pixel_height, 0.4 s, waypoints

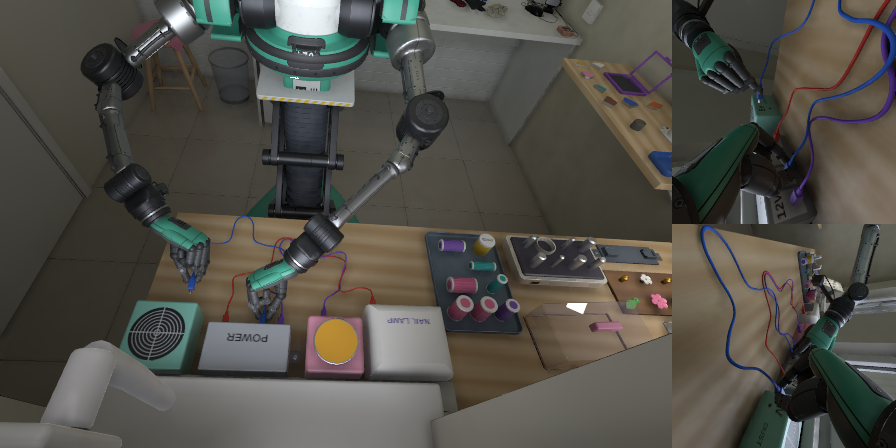R -242 662 329, 2 76 -65, 100 0 3, 0, tips 13 38 124, 16 57 125, 7 45 63, -11 43 56, -22 41 51. L -86 692 264, -5 76 -65, 100 0 -7, 0, tips 16 -38 124, 16 -58 125, 7 -45 63, -11 -43 56, -22 -42 51. Base. Camera 730, 8 80 59, 100 -9 0

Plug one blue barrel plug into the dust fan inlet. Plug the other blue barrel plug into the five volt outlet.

R191278062499499500500t506528487i506471485m500500500r500500500l500500500 L264315038500500500501t503469484i506531484m500500500r500500500l500500500 B500500500
